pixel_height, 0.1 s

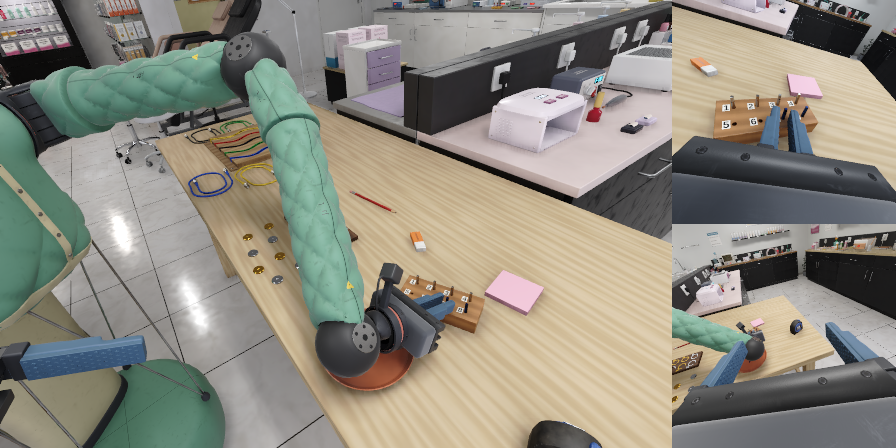R -162 210 103, 93 22 29, 31 -8 -95, 110. L 135 469 406, 77 33 55, 59 0 -81, 13. Camera 511, -6 57 82, 100 10 0

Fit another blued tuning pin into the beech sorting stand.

R107425301500500500500 L442300047500500500506
